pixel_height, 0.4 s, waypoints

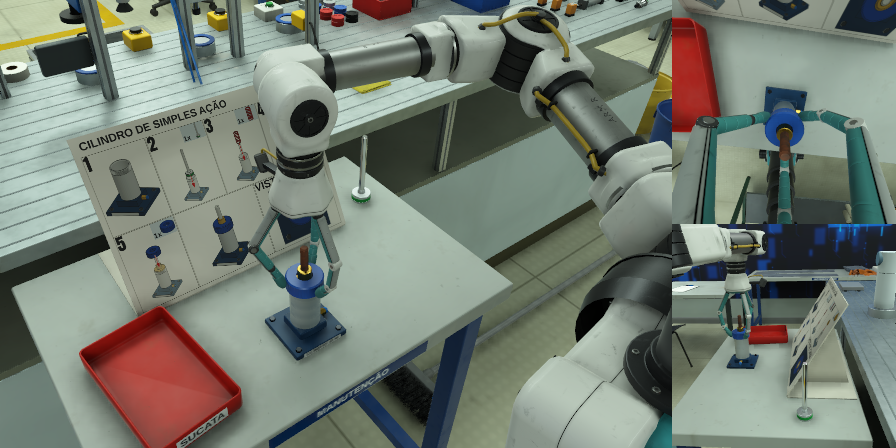R -34 631 625, 1 100 0, 97 -1 24, 50, tips 0 -29 197, 26 16 199, -29 18 199. Camera 742, 2 64 77, 100 -2 0

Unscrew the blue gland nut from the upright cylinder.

R301278113500378501485t500540486i449469473m554467472
